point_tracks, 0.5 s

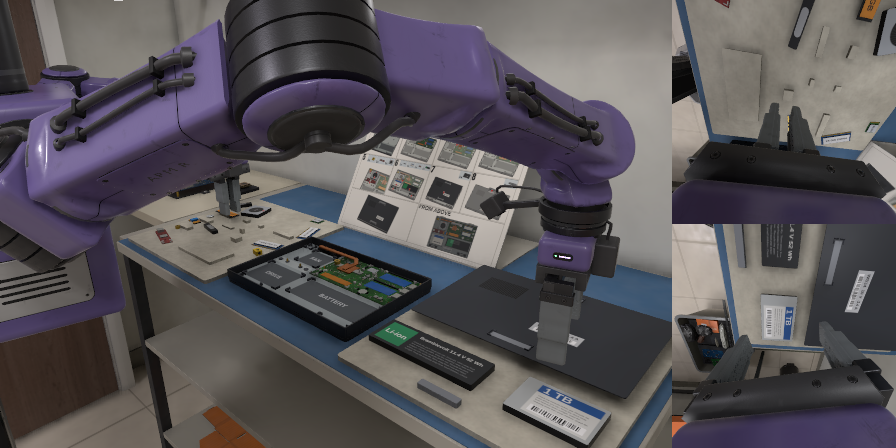R 256 118 595, 4 94 34, 52 -32 80, 94. L -233 -36 1148, 6 94 34, 73 -27 62, 16. Base. Camera 445, -4 -94 -35
0: (570.8, 228.4, 0.554)
1: (549.6, 352.3, 0.550)
2: (567.1, 304.7, 0.640)
10: (221.8, 152.9, 1.107)
11: (236.0, 204.4, 1.159)
12: (221.9, 208.6, 1.136)
base: (0.000, 0.000, 0.000)

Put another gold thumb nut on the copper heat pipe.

0: (570.4, 228.2, 0.554)
1: (549.5, 352.0, 0.549)
2: (566.9, 304.4, 0.640)
10: (188.8, 152.4, 1.166)
11: (199.0, 200.8, 1.225)
12: (194.0, 205.8, 1.191)
